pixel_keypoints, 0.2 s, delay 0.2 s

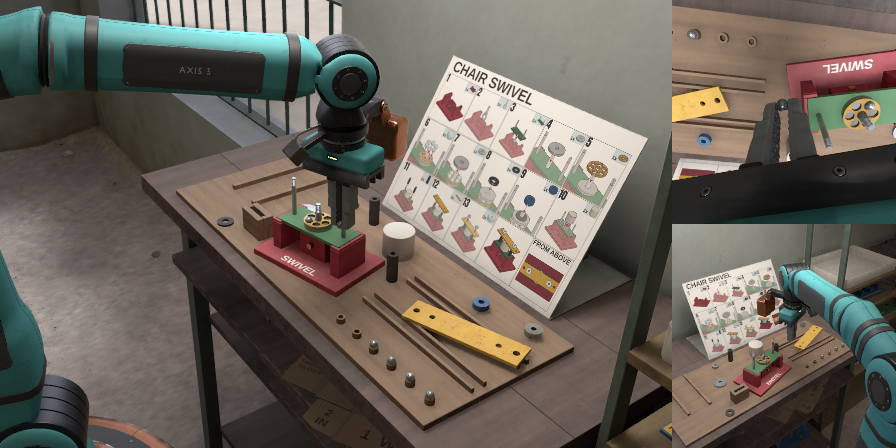R 10 -9 1183, 0 86 51, -81 -30 51, 10. Camera 757, 0 -86 -52

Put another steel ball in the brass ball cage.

R485326577493433578478430569
